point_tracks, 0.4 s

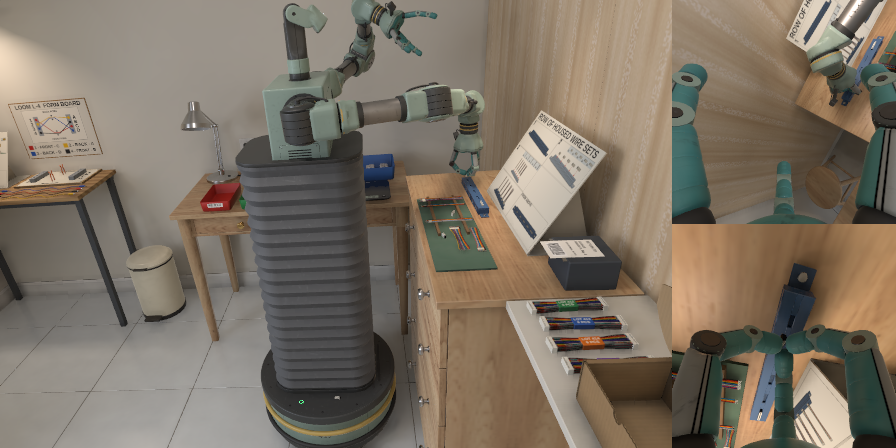R 452 -169 1575, 10 89 44, 95 5 -31, 5, tips 0 -10 133, 10 5 133, -9 5 133. L 280 -616 1533, 79 58 -20, -58 61 -54, 142, tips 0 82 147, 71 -41 147, -71 -41 147. Base. Camera 1588, -9 -89 -45
0: (467.5, 139.7, 1.522)
1: (462.7, 173.7, 1.579)
2: (470.4, 173.8, 1.571)
3: (0.000, -0.010, 0.133)
4: (0.010, 0.005, 0.133)
5: (-0.009, 0.005, 0.133)
10: (389.5, 21.2, 1.558)
11: (406.8, 48.4, 1.490)
12: (430.2, 29.4, 1.577)
13: (0.000, 0.082, 0.147)
14: (0.071, -0.041, 0.147)
15: (-0.071, -0.041, 0.147)
base: (0.000, 0.000, 0.000)

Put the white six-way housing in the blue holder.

0: (469.0, 142.5, 1.539)
1: (465.1, 176.3, 1.593)
2: (470.9, 175.8, 1.591)
3: (0.000, -0.007, 0.131)
4: (0.007, 0.003, 0.130)
5: (-0.006, 0.002, 0.130)
10: (389.5, 21.2, 1.557)
11: (406.8, 48.4, 1.489)
12: (430.2, 29.4, 1.577)
